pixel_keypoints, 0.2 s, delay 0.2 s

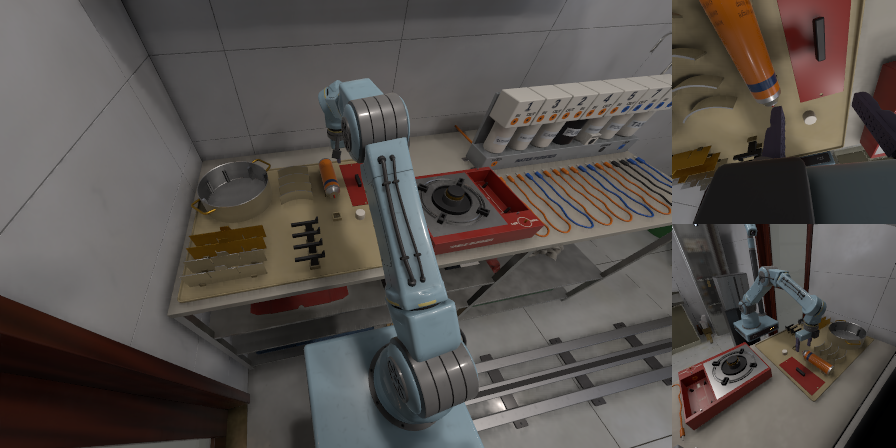R 15 -219 832, 8 62 78, 99 -16 3, 68. Base. Head -12 51. Camera 648, 0 -64 -77

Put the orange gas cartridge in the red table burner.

R479364563472414555496406557 B500500500
